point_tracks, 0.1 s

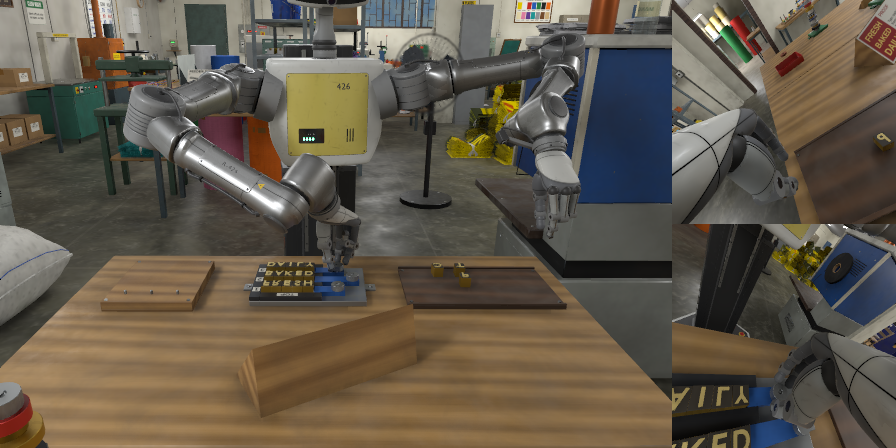R 0 77 1064, 1 94 35, 55 -30 78, 24, tips 15 31 134, 26 71 136, 6 72 135, -11 47 60. L 417 5 1009, -1 94 34, -6 -34 94, 14, tips 15 -29 134, 16 -73 136, 7 -47 80, -11 -43 71. Base. Camera 478, 0 -94 -34
0: (334.5, 205.7, 1.022)
1: (329.2, 263.7, 1.047)
2: (340.9, 256.1, 1.081)
3: (0.015, 0.031, 0.134)
4: (0.026, 0.071, 0.136)
5: (0.006, 0.072, 0.135)
6: (-0.011, 0.047, 0.060)
10: (553.7, 166.6, 0.968)
11: (540.7, 222.8, 1.025)
12: (548.4, 228.7, 0.993)
13: (0.015, -0.029, 0.134)
14: (0.016, -0.073, 0.136)
15: (0.007, -0.047, 0.080)
16: (-0.011, -0.043, 0.071)
base: (0.000, 0.000, 0.000)

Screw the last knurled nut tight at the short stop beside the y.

0: (335.7, 205.8, 1.022)
1: (334.5, 265.0, 1.041)
2: (336.3, 255.2, 1.087)
3: (0.015, 0.029, 0.134)
4: (0.026, 0.073, 0.136)
5: (0.006, 0.074, 0.135)
6: (-0.011, 0.046, 0.062)
10: (553.9, 166.6, 0.969)
11: (540.9, 222.7, 1.025)
12: (548.6, 228.6, 0.993)
14: (0.016, -0.072, 0.136)
16: (-0.011, -0.043, 0.072)
